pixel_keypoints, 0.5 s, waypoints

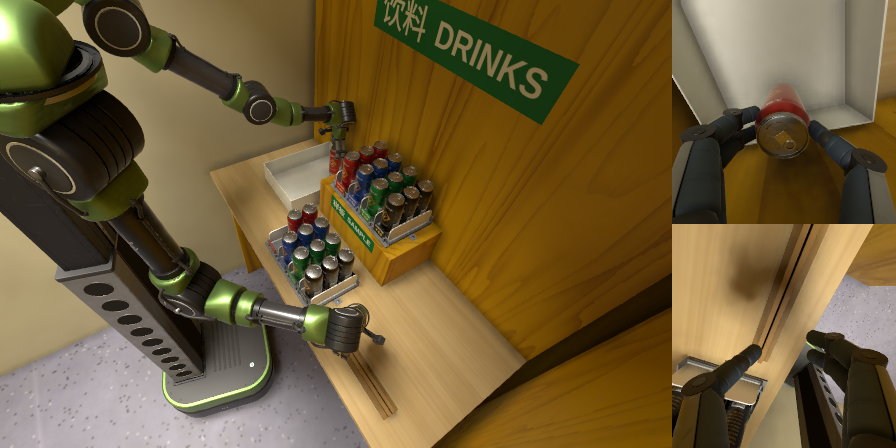R 35 316 887, -7 64 76, -48 65 -59, 49, tips 0 -33 145, 12 32 146, -12 33 146. L 3 -312 1404, -7 63 77, -26 -76 60, 49, tips 0 33 145, 12 -33 147, -12 -33 146. Base. Camera 1010, 6 -64 -77

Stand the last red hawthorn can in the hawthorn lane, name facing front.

R517644500518654502505690497t500500500i500500500m500500500 L504314427500349430504360435t500479494i500517496m500517496 B500500500
